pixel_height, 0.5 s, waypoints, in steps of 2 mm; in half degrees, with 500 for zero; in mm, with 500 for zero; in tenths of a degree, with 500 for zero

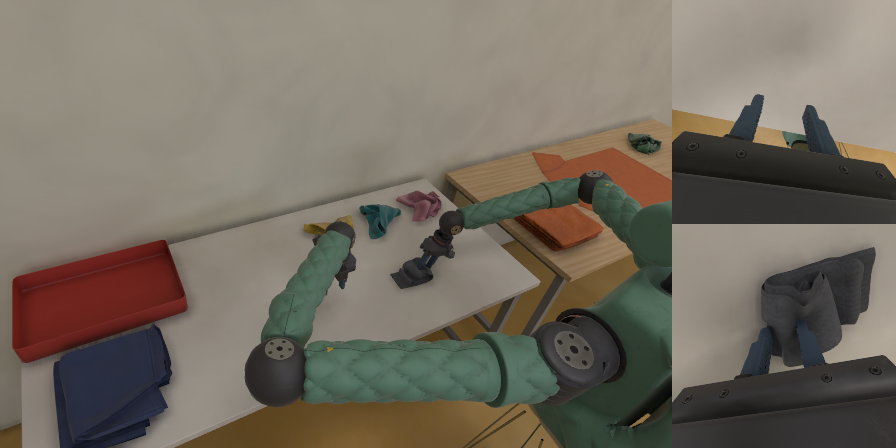R 436 1168 1168, -28 95 -12, -88 -31 -37, 31. L 80 1018 902, 0 100 0, 87 0 49, 50. Base. Camera 1990, 6 65 76, 100 -9 0

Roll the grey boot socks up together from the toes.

R422266410499500504478 L332287486 B500500500
